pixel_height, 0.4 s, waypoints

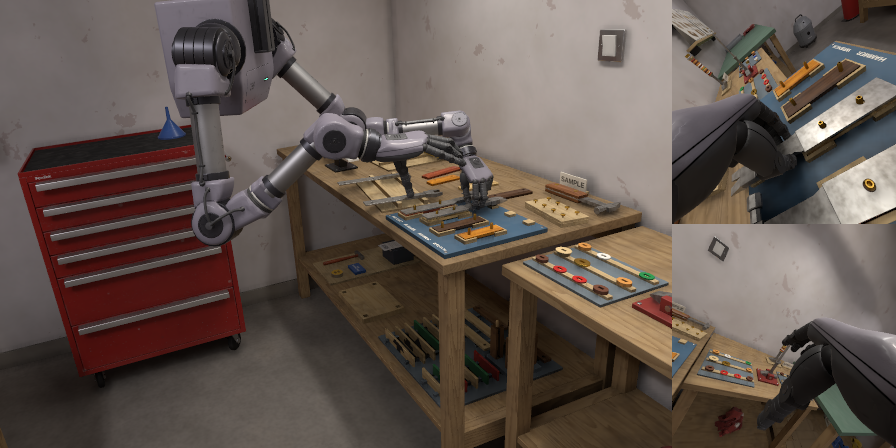R 169 330 1072, 55 83 10, 83 -56 1, 96, tips 15 -12 123, 26 105 124, 5 106 125, -16 106 122, -40 102 103. L 351 567 1518, -2 100 -3, -35 3 94, 18, tips 15 -30 124, 22 -63 125, 5 -62 125, -12 -43 56, -28 -40 50. Base. Camera 606, -3 36 93, 100 8 0

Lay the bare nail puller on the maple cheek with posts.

R432174276 L472205036500500500485t502481494i499510496m500510496r500500500l500500500 B500500500
